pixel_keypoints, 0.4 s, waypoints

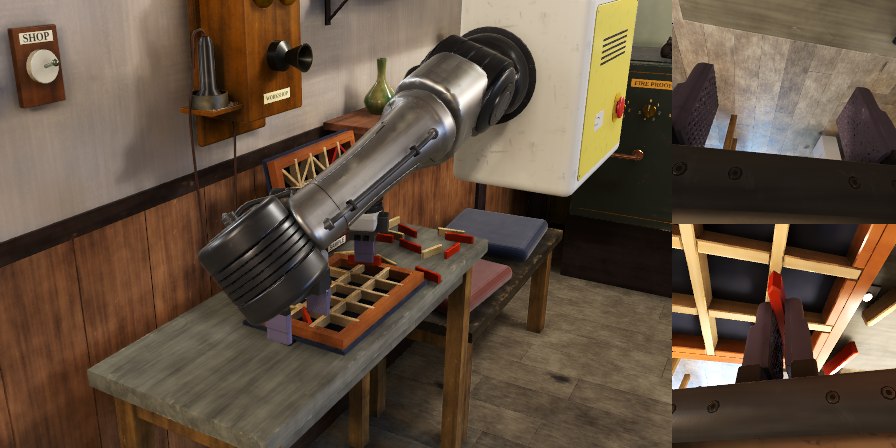R 60 65 1535, 0 93 36, 18 -35 92, 7. L -56 146 1121, 1 93 36, 52 -31 80, 94. Camera 668, -1 -94 -35

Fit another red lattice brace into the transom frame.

R508500409509590413508584410
